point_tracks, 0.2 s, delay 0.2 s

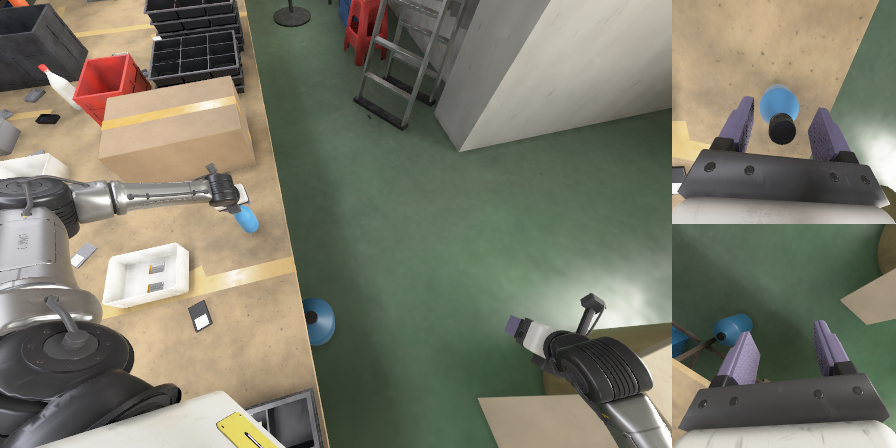R 415 234 536, 17 13 98, 89 40 -21, 64. L -335 -73 842, -15 10 98, 92 -34 18, 64. Base. Camera 883, 0 -46 -89
0: (571.7, 353.9, 0.419)
1: (509.1, 323.2, 0.545)
2: (550.4, 342.6, 0.527)
10: (225.2, 193.7, 0.724)
11: (247.4, 197.2, 0.849)
12: (222.6, 205.4, 0.834)
base: (0.000, 0.000, 0.000)

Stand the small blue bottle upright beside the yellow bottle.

0: (571.8, 354.1, 0.419)
1: (509.2, 323.4, 0.545)
2: (550.4, 342.8, 0.527)
10: (225.3, 193.8, 0.724)
11: (241.3, 199.2, 0.846)
12: (228.8, 203.4, 0.838)
base: (0.000, 0.000, 0.001)
